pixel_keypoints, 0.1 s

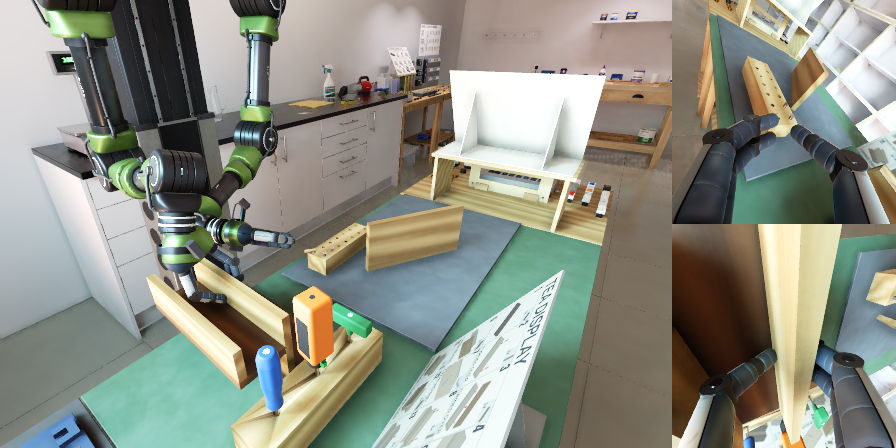R -209 127 671, 44 75 50, 57 -66 49, 12, tips 0 -15 145, 12 14 147, -12 14 147. L -122 41 869, 93 16 34, 35 -5 -93, 14, tips 0 16 146, 12 -14 146, -12 -15 147. Base. Camera 534, -1 -89 -46

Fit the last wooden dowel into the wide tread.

R349532500387604505394592496t500505499i500495498m500496499 L403518508453529512450529504i500500500m500500500 B500500500
